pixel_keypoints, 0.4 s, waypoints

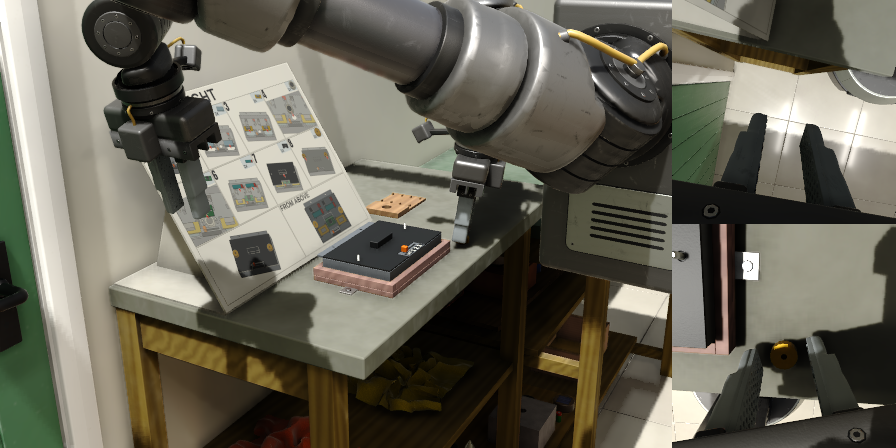R 189 7 1275, -10 92 39, 26 -35 90, 35. L -162 -23 925, 16 82 55, 85 17 -51, 27. Base. Camera 486, -3 -94 -35

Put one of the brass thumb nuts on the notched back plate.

R638401501622524502627504501 L320318500367471500334461500 B500500500
